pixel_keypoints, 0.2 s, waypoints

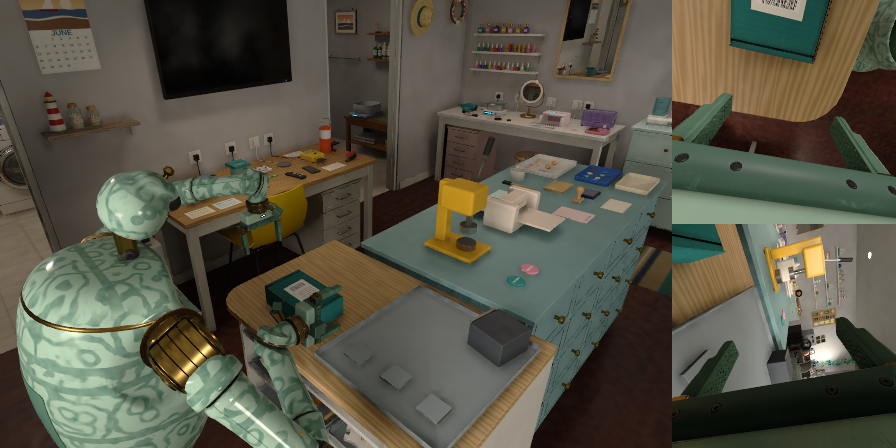R 0 223 1120, 72 -26 64, 3 -92 -39, 110. L -234 63 1359, 5 89 46, -75 33 -56, 110. Base. Camera 844, -3 -90 -44

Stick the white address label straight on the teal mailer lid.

R464651500498654500500592499 L416469506403530506437510506 B500500500
